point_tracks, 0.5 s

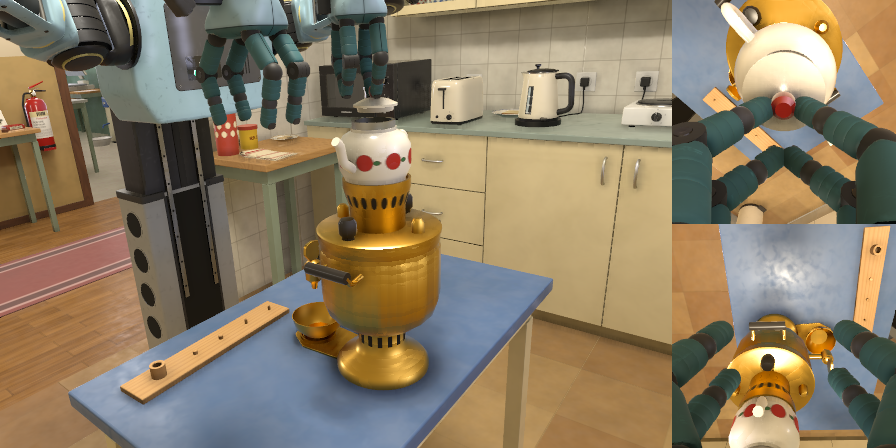R -89 -124 567, 6 95 32, -77 -17 62, 63, tips 19 -40 131, 19 39 131, -19 39 131, -19 -39 131. L 31 -179 673, 6 94 33, 19 31 -93, 10, tips 19 13 130, 19 -14 130, -19 -6 128, -19 6 128. Base. Camera 476, -6 -94 -33
0: (241.7, -7.1, 0.528)
1: (280.4, 112.4, 0.541)
2: (230.0, 110.1, 0.592)
3: (0.019, -0.040, 0.131)
4: (0.019, 0.039, 0.131)
5: (-0.019, 0.039, 0.131)
6: (-0.019, -0.039, 0.131)
10: (354.1, -13.4, 0.633)
11: (361.2, 87.4, 0.659)
12: (356.0, 85.9, 0.686)
13: (0.019, 0.013, 0.130)
14: (0.019, -0.014, 0.130)
15: (-0.019, -0.006, 0.128)
16: (-0.019, 0.006, 0.128)
base: (0.000, 0.000, 0.000)

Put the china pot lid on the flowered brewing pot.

0: (241.5, -7.1, 0.528)
1: (280.5, 112.4, 0.541)
2: (229.6, 110.1, 0.592)
4: (0.019, 0.040, 0.131)
6: (-0.019, -0.040, 0.131)
10: (354.2, -12.4, 0.635)
11: (360.3, 87.9, 0.664)
12: (356.8, 87.0, 0.683)
13: (0.019, 0.000, 0.125)
14: (0.019, 0.005, 0.122)
15: (-0.019, 0.006, 0.122)
16: (-0.019, -0.006, 0.122)
